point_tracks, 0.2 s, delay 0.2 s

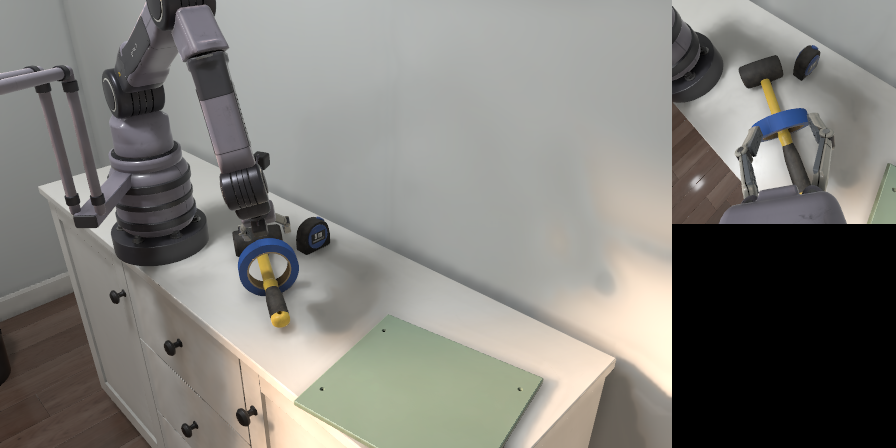R -123 13 1045, 5 33 94, 98 -20 1, 59. Camera 644, -3 -88 -47
0: (253.3, 205.8, 0.932)
1: (243.9, 234.5, 1.044)
2: (287.5, 225.8, 1.045)

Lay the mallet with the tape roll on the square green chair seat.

0: (276.5, 264.3, 0.926)
1: (248.5, 272.7, 1.035)
2: (292.6, 265.7, 1.051)
